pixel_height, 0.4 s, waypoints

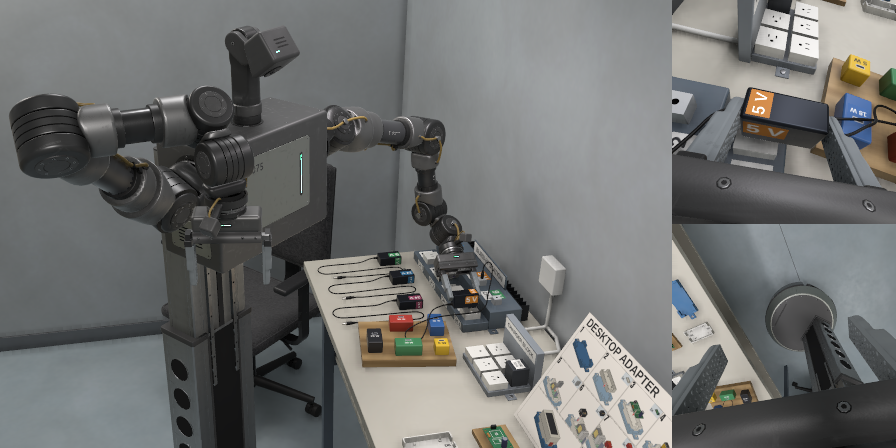R -170 645 1137, 0 100 0, -100 0 -5, 110. L 364 1087 1828, 17 51 -84, -98 -1 -20, 69. Base. Camera 1179, 1 43 90, 100 -1 0

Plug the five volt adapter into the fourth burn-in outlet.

R229275534500500500500 L463297080506499502490 B500500500
